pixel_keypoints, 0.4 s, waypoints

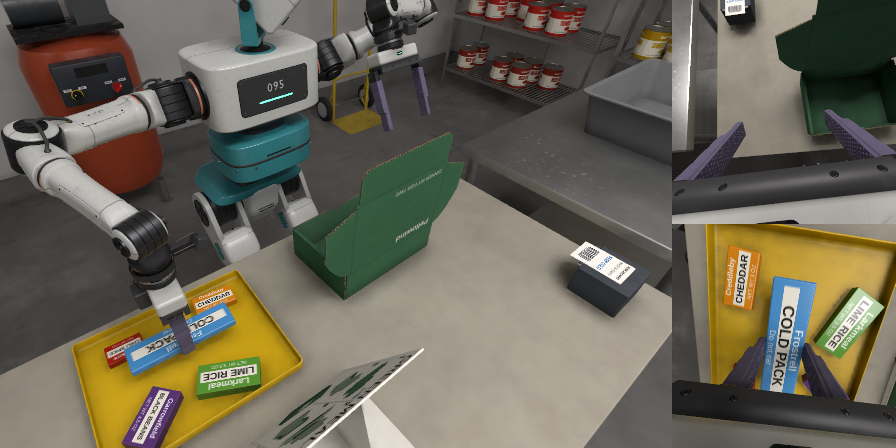R -299 213 776, -1 76 65, 58 54 -62, 57. L 180 -269 1016, 29 90 32, -76 41 -49, 128. Base. Camera 734, 1 -76 -65

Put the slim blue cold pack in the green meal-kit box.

R337565479347612478359647485 L558268500 B500500500
